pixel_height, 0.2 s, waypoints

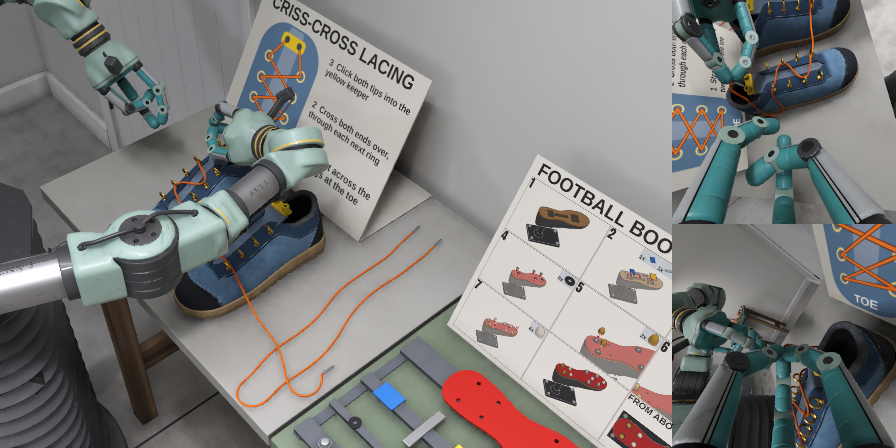R -198 842 1100, -61 34 71, 22 94 -26, 0, tips 0 -8 147, 5 4 145, -7 3 144. L -311 847 1124, 55 78 -30, -52 3 -85, 22, tips 0 -28 101, 12 -7 146, -12 -7 146. Base. Camera 1000, 0 70 72, 100 0 0

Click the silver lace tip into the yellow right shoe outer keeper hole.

R217131148500500500503t500503499i484495489m518499490 L152120153500500500501t500500499i500500500m500500500 B500501500
